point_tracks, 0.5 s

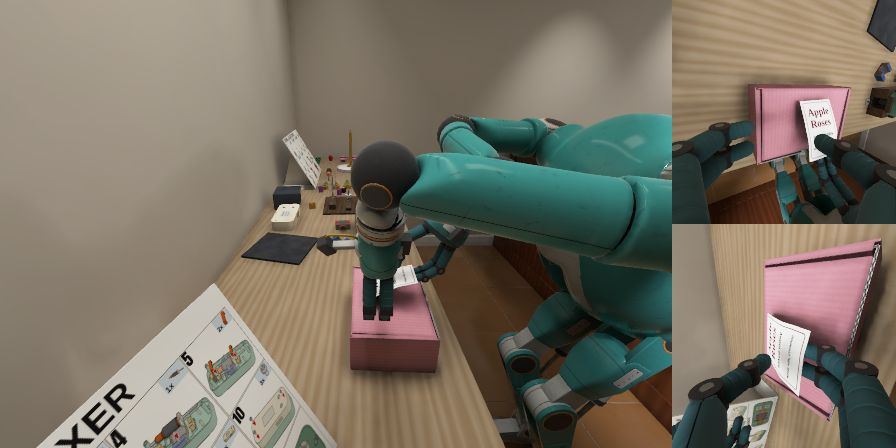R 142 87 610, -61 73 31, 79 54 29, 27, tips 0 -22 145, 12 23 147, -12 21 146. L 64 104 498, 6 66 75, 6 -75 66, 60, tips 0 39 137, 12 -38 139, -12 -38 139. Base. Camera 479, -3 -92 -40
0: (449.4, 223.1, 0.573)
1: (397.2, 260.5, 0.603)
2: (414.0, 272.2, 0.617)
3: (0.000, -0.022, 0.145)
4: (0.012, 0.023, 0.147)
5: (-0.012, 0.021, 0.146)
10: (377.9, 241.3, 0.408)
11: (373.6, 265.7, 0.524)
12: (374.8, 309.4, 0.471)
13: (0.000, 0.039, 0.137)
14: (0.012, -0.038, 0.139)
15: (-0.012, -0.038, 0.139)
base: (0.000, 0.000, 0.000)

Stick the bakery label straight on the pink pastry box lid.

0: (449.0, 236.8, 0.582)
1: (397.6, 272.8, 0.613)
2: (414.1, 284.1, 0.627)
4: (0.012, 0.023, 0.146)
10: (377.8, 241.5, 0.408)
11: (373.6, 265.8, 0.524)
12: (374.8, 309.6, 0.471)
14: (0.012, -0.039, 0.138)
15: (-0.012, -0.038, 0.138)
